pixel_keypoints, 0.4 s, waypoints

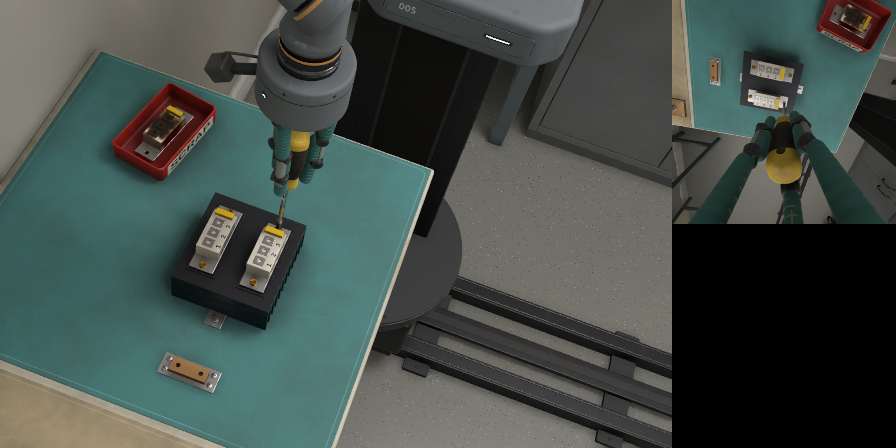R -55 -61 1087, -14 54 83, -57 -73 38, 28. Base. Camera 1915, 14 -54 -83

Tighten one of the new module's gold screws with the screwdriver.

R461330502447446500455407504 B500501500
